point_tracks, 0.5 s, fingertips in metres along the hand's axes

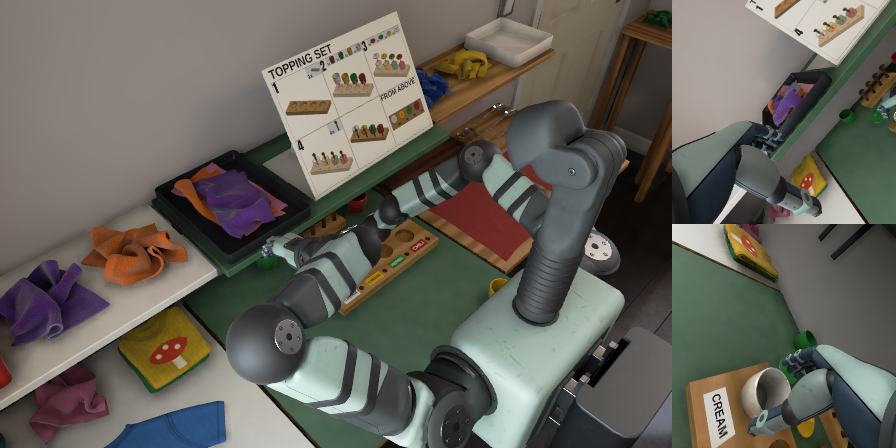R 1 128 1448, 1 73 68, -95 -20 23, 76, tips 13 -5 105, 18 84 105, 4 84 105, -11 83 102. L -84 81 1047, -16 58 80, 66 67 -35, 81, tips 12 8 104, 18 -86 105, 3 -87 105, -10 -87 103. Base. Camera 1165, -1 -73 -69
0: (334.8, 239.6, 1.366)
1: (352.9, 276.3, 1.437)
2: (317.8, 268.2, 1.459)
3 thumb: (0.013, -0.005, 0.105)
4 index: (0.018, 0.084, 0.105)
5 middle: (0.004, 0.084, 0.105)
6 ring: (-0.011, 0.083, 0.102)
10: (297.3, 229.7, 0.951)
11: (307.6, 284.9, 1.029)
12: (274.0, 247.9, 1.064)
13 thumb: (0.012, 0.008, 0.104)
14 index: (0.018, -0.086, 0.105)
15 middle: (0.003, -0.087, 0.105)
16 ring: (-0.010, -0.087, 0.103)
base: (0.000, 0.000, 0.000)

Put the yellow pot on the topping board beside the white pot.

0: (346.4, 230.9, 1.342)
1: (365.2, 268.8, 1.413)
2: (327.7, 260.7, 1.435)
3 thumb: (0.013, -0.007, 0.104)
4 index: (0.018, 0.085, 0.105)
5 middle: (0.004, 0.086, 0.105)
6 ring: (-0.011, 0.086, 0.102)
10: (297.4, 229.8, 0.951)
11: (307.6, 285.0, 1.029)
12: (274.0, 248.0, 1.064)
13 thumb: (0.012, 0.009, 0.104)
14 index: (0.018, -0.087, 0.105)
15 middle: (0.003, -0.088, 0.105)
